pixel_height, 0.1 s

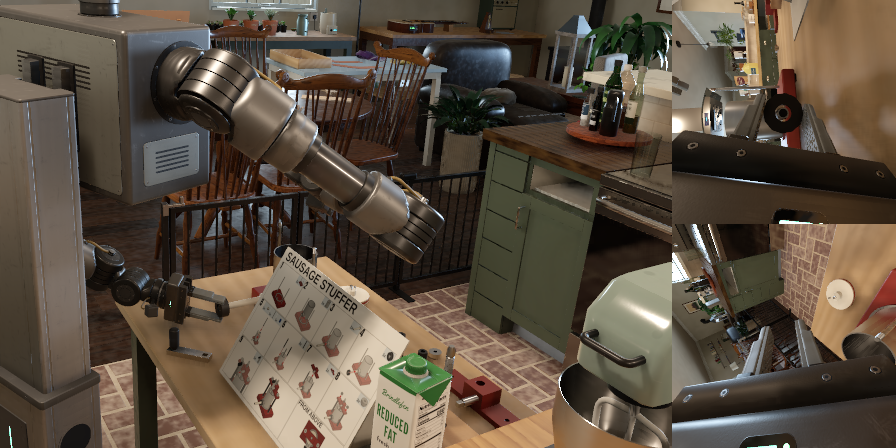R 64 533 1527, 49 58 66, -34 82 -47, 29. L -216 796 1485, 98 16 -9, -13 96 23, 45. Base. Camera 852, 2 36 93, 100 -7 0

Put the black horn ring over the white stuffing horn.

R347202320 L220307057500500500490 B500500500
